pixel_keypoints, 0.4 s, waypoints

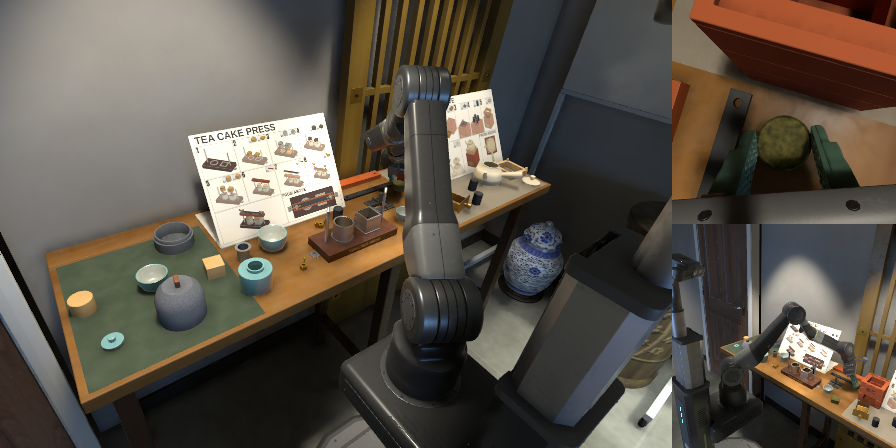R 216 -146 1350, 14 58 80, 85 35 -40, 43. Base. Camera 1472, 7 -82 -56

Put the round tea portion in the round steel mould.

R541382399529420403546424417 B500500500
